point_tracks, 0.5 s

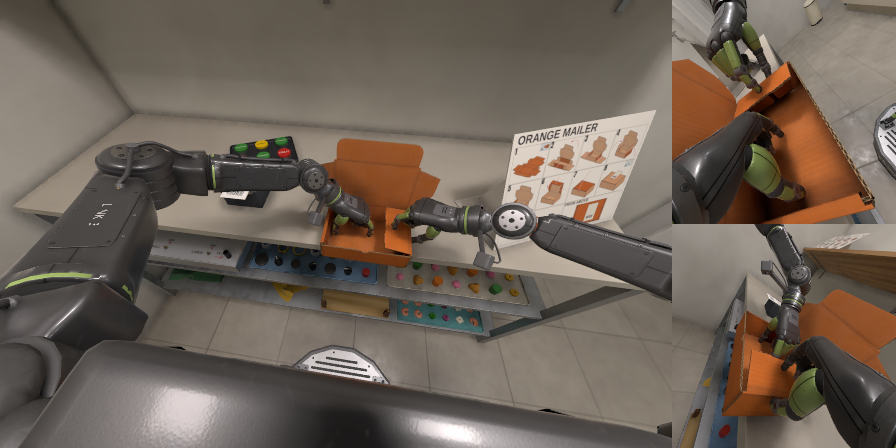R 171 21 570, -34 40 85, -79 -61 -3, 29, tips 11 13 124, 15 71 125, 6 44 68, -10 41 61, -21 41 55. L 51 25 643, 2 60 80, -100 -4 5, 57, tips 15 4 124, 15 -92 126, 6 -44 73, -10 -41 65, -22 -39 59. Base. Head 8 54. Camera 1408, 0 -59 -80
0: (436.7, 210.0, 0.468)
1: (410.0, 237.2, 0.571)
2: (394.8, 225.4, 0.569)
3: (0.011, 0.013, 0.124)
4: (0.015, 0.071, 0.125)
5: (0.006, 0.044, 0.068)
6: (-0.010, 0.041, 0.061)
7: (-0.021, 0.041, 0.055)
10: (354.9, 203.9, 0.547)
11: (339.2, 231.1, 0.645)
12: (366.1, 232.3, 0.641)
13: (0.015, 0.004, 0.124)
14: (0.015, -0.092, 0.126)
15: (0.006, -0.044, 0.073)
16: (-0.010, -0.041, 0.065)
17: (-0.022, -0.039, 0.059)
base: (0.000, 0.000, 0.000)
head: (0.141, 0.935)

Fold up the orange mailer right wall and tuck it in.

0: (416.1, 204.7, 0.483)
1: (405.3, 235.8, 0.581)
2: (390.3, 231.1, 0.584)
3: (0.015, 0.022, 0.123)
5: (0.006, 0.044, 0.070)
6: (-0.010, 0.041, 0.062)
7: (-0.021, 0.040, 0.055)
10: (353.8, 208.3, 0.559)
11: (338.7, 234.4, 0.657)
12: (363.7, 235.7, 0.654)
13: (0.015, -0.001, 0.125)
14: (0.015, -0.094, 0.125)
16: (-0.010, -0.041, 0.064)
17: (-0.021, -0.039, 0.059)
